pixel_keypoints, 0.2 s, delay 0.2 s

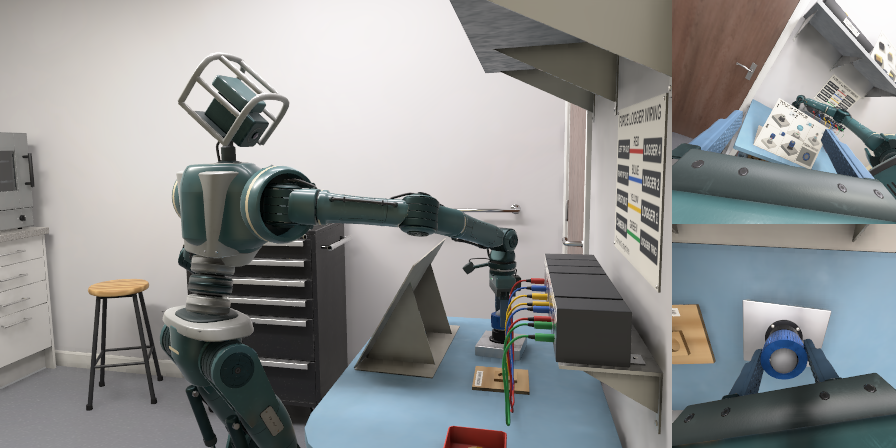R 430 246 1534, 3 99 13, 9 -13 99, 54. L -128 -103 1972, 90 10 -42, -39 -25 -89, 110. Base. Camera 528, -3 -99 -12

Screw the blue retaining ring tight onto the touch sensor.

R664572500666645504661635497 L431449500
